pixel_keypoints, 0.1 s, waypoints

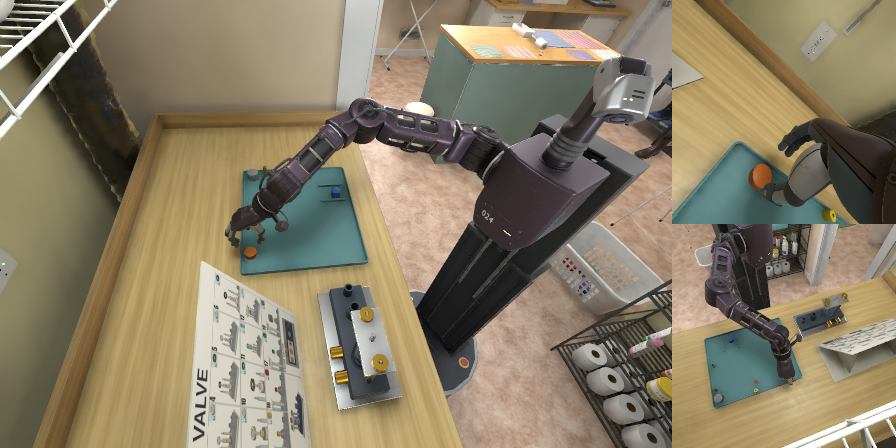R -222 44 803, -9 65 76, -99 3 -14, 43, tips 13 11 104, 20 68 105, 6 67 105, -9 34 55, -18 33 50. Base. Camera 723, 9 -65 -76

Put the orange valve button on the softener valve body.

R406487526427530525399535520t500500500i500500500m500500500l500500500 B500500500
